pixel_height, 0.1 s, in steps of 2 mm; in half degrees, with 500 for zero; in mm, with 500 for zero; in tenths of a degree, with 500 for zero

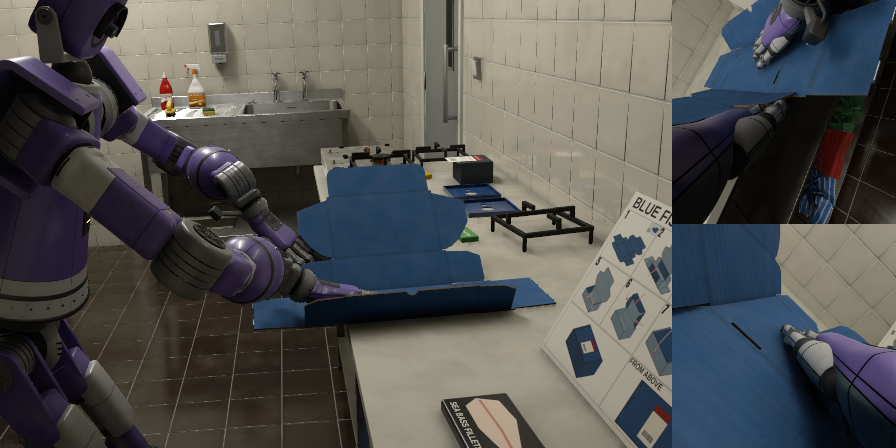R 15 602 1292, 32 94 -6, 93 -31 21, 29, tips 55 104 75, 26 143 97, 5 153 102, -17 145 98. L -152 542 1497, -4 97 25, -89 -15 44, 29, tips 56 -104 74, 27 -143 97, 4 -153 101, -18 -145 97. Base. Camera 1420, -1 28 96, 100 4 0

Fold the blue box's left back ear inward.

R354332413497496524484t500500500i503490510m498494506r500500500 L277272439500500500501t500500500i500501500m500500500r500500500
